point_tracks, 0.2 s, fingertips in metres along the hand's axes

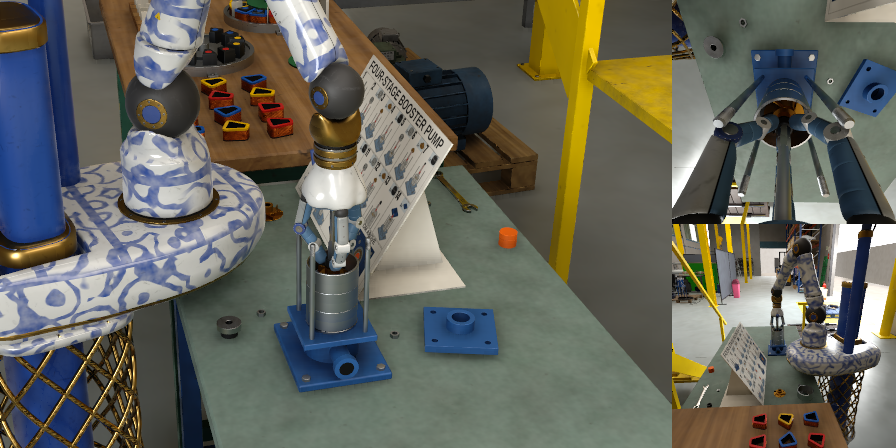R -5 45 1592, -2 88 47, 97 14 -21, 16, tips 0 -15 147, 13 8 147, -15 8 146. Base. Camera 958, 2 -88 -47
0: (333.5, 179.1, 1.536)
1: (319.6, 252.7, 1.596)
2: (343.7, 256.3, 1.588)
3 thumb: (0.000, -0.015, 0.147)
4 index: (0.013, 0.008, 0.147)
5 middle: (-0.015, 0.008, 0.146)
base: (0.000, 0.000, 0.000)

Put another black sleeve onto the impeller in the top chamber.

0: (333.3, 178.9, 1.536)
1: (319.2, 252.5, 1.596)
2: (343.9, 256.1, 1.588)
3 thumb: (0.000, -0.016, 0.146)
4 index: (0.015, 0.008, 0.147)
5 middle: (-0.015, 0.009, 0.146)
